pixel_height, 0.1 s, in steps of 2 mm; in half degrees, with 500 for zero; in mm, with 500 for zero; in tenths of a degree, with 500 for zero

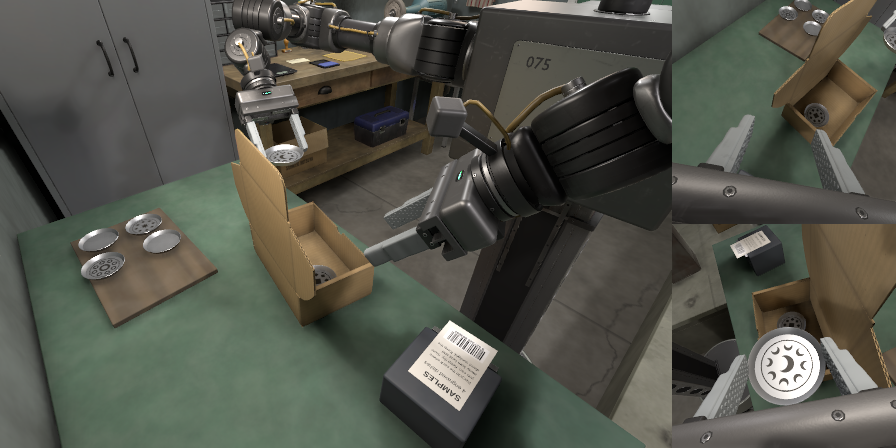R -102 299 617, 35 67 -65, -88 -1 -48, 74. L 60 251 301, -66 70 29, 41 0 91, 60. Base. Camera 1371, 0 61 79, 100 0 0

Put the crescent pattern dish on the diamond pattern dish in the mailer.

R298174519500498499497 L387235560 B500500500
